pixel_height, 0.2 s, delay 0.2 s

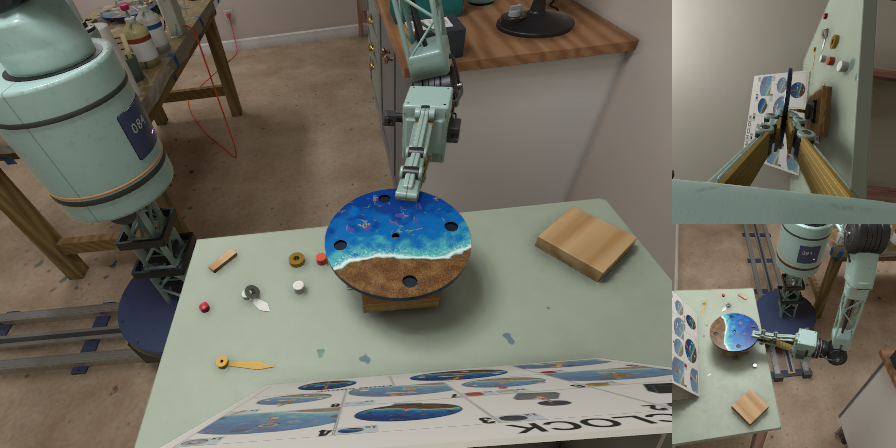R 71 396 454, -30 1 -95, 1 100 0, 8. Camera 493, -7 70 71, 99 11 0

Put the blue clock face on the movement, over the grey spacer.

R408196090498501501492
